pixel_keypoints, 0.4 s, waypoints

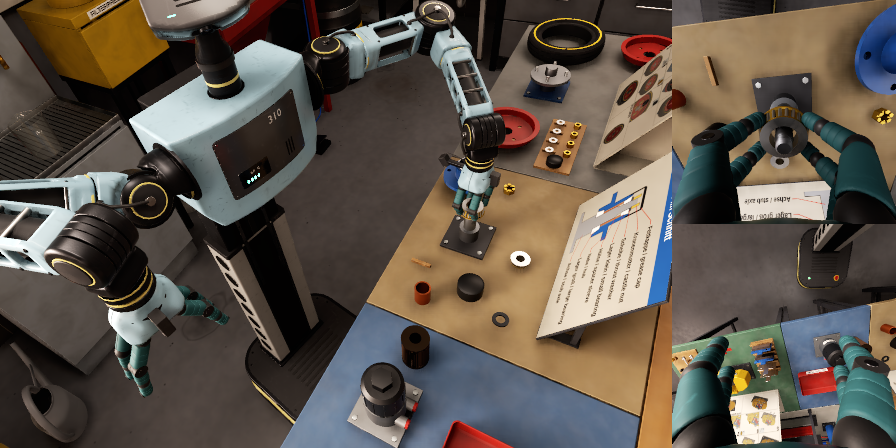R -220 166 639, 13 65 75, 66 -62 42, 112, tips 19 -66 131, 19 66 131, -19 66 131, -19 -66 131. L 324 -42 1091, 12 65 75, 59 -66 47, 36, tips 19 26 130, 19 -26 131, -19 -26 131, -19 26 130. Base. Camera 951, -13 -65 -75

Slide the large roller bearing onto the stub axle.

R303608500 L637441539636485532628501539t500484495i502524492m502525491r502477492 B500500500
